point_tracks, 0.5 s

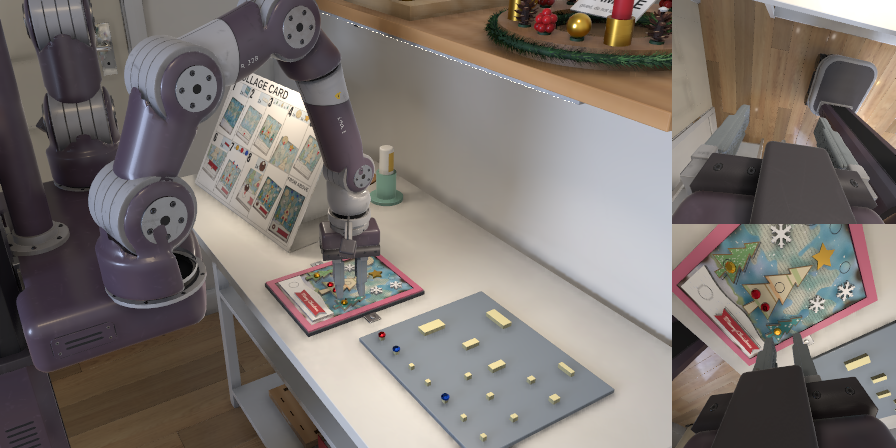R 24 109 1174, 2 87 49, 99 -9 12, 26. L -504 -109 1453, 3 88 47, 49 40 -77, 94. Base. Camera 1495, -3 -88 -48
0: (348.3, 225.8, 1.115)
1: (335.7, 287.7, 1.171)
2: (362.0, 285.0, 1.177)
10: (87.8, 118.7, 1.396)
11: (105.4, 181.6, 1.409)
12: (93.4, 163.3, 1.497)
base: (0.000, 0.000, 0.000)

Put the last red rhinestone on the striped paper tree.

0: (371.0, 245.1, 1.060)
1: (357.2, 306.5, 1.122)
2: (384.9, 309.3, 1.113)
10: (87.7, 118.7, 1.396)
11: (105.3, 181.6, 1.409)
12: (93.3, 163.3, 1.497)
